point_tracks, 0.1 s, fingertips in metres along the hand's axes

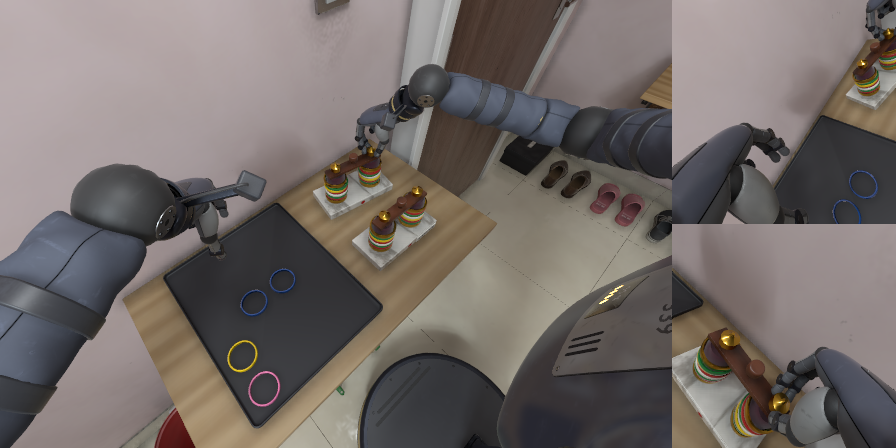R 88 -185 754, 4 57 82, -78 -50 39, 15, tips 14 31 124, 25 61 125, 5 61 125, -10 42 57, -22 42 51. L -185 12 479, 3 57 82, 27 79 -56, 64, tips 15 -7 124, 24 -86 126, 6 -86 126, -10 -40 66, -21 -38 59. Base. Camera 645, -3 -57 -82
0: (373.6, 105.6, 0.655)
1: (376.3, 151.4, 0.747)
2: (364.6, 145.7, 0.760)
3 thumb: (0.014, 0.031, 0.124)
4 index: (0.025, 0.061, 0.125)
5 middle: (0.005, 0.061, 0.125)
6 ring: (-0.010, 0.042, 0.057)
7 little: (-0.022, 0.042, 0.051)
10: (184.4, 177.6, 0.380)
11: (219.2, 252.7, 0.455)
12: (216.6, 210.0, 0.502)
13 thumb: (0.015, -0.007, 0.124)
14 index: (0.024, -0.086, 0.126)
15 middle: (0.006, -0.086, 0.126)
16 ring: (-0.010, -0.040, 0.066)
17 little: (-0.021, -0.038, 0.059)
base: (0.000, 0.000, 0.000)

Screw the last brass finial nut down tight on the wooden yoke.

0: (373.3, 105.5, 0.656)
1: (372.2, 150.7, 0.749)
2: (367.8, 145.8, 0.760)
3 thumb: (0.016, 0.045, 0.120)
4 index: (0.023, 0.054, 0.124)
5 middle: (0.006, 0.055, 0.123)
6 ring: (-0.011, 0.043, 0.056)
7 little: (-0.022, 0.041, 0.051)
10: (184.4, 177.7, 0.381)
11: (219.2, 252.8, 0.455)
12: (216.6, 210.2, 0.502)
13 thumb: (0.014, -0.007, 0.124)
14 index: (0.023, -0.086, 0.126)
16 ring: (-0.010, -0.040, 0.065)
17 little: (-0.020, -0.039, 0.058)
